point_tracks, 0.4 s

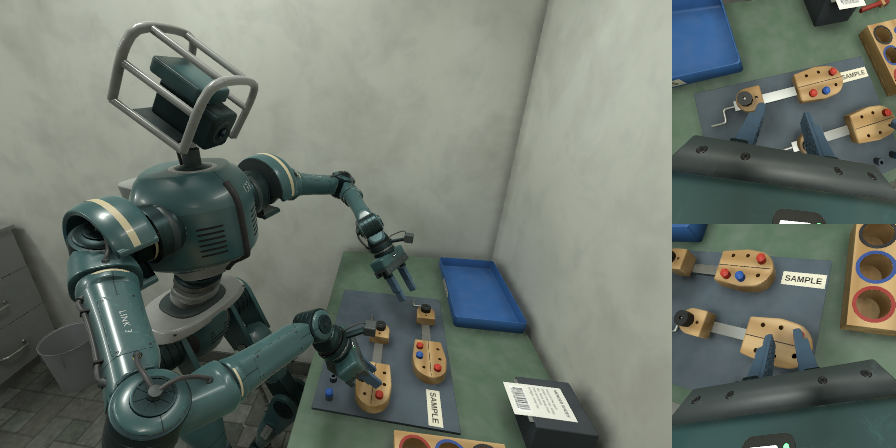R 81 334 726, 61 66 44, 22 40 -89, 27. L 196 188 915, 48 87 -2, -62 32 -72, 50. Base. Camera 678, 0 -92 -40
0: (339.0, 347.8, 0.673)
1: (368.5, 366.1, 0.747)
2: (375.2, 383.2, 0.706)
10: (384.4, 252.7, 0.918)
11: (399.5, 296.6, 0.890)
12: (411.2, 284.8, 0.940)
base: (0.000, 0.000, 0.000)

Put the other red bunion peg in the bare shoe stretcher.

0: (315.5, 328.6, 0.723)
1: (339.0, 341.8, 0.815)
2: (350.1, 356.5, 0.772)
10: (384.4, 252.7, 0.918)
11: (399.4, 296.6, 0.890)
12: (411.2, 284.8, 0.940)
